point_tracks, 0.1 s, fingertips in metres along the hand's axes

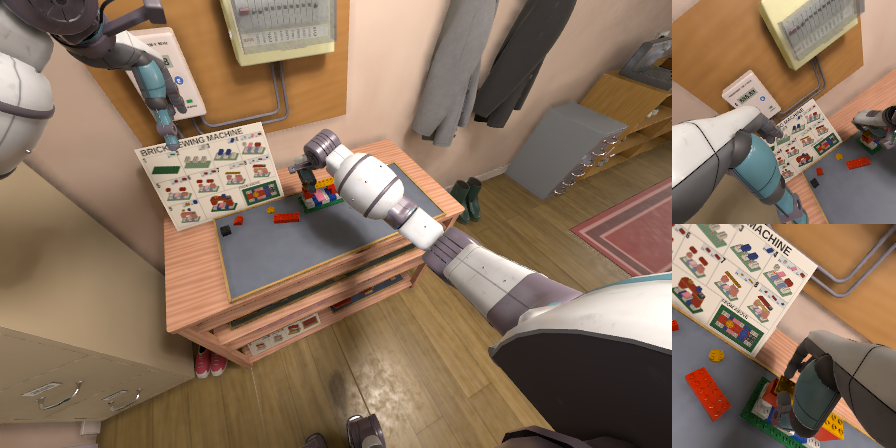R -109 -144 901, 0 62 78, -46 -69 55, 14, tips 24 34 134, 26 80 135, 9 56 79. L -324 -204 478, 0 62 78, 33 74 -59, 119, tips 22 14 152, 30 -130 154, 6 -130 154. Camera 1497, 0 -62 -78
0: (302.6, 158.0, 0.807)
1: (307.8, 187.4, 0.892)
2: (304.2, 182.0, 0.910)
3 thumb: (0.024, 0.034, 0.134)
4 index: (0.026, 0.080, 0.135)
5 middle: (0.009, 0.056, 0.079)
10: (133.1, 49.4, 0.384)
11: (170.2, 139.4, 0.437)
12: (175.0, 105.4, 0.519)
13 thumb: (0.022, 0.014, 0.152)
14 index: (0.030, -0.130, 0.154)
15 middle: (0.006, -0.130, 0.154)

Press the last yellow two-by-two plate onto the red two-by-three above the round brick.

0: (302.5, 158.3, 0.807)
1: (307.0, 186.5, 0.896)
2: (304.9, 183.2, 0.907)
3 thumb: (0.025, 0.041, 0.130)
4 index: (0.027, 0.074, 0.132)
10: (133.1, 49.8, 0.385)
11: (170.2, 139.7, 0.438)
12: (175.0, 105.7, 0.520)
